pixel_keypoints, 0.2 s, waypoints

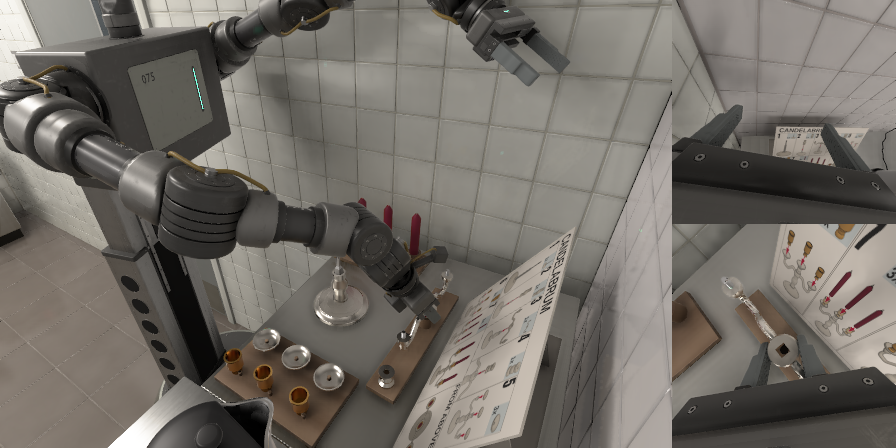R 186 175 778, 52 56 64, 44 47 -77, 37. L 324 -240 589, 61 75 -24, -72 40 -57, 110. Camera 1507, -5 -84 -54

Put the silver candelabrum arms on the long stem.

R544531471563569470577588478 L651195501687278501721257501
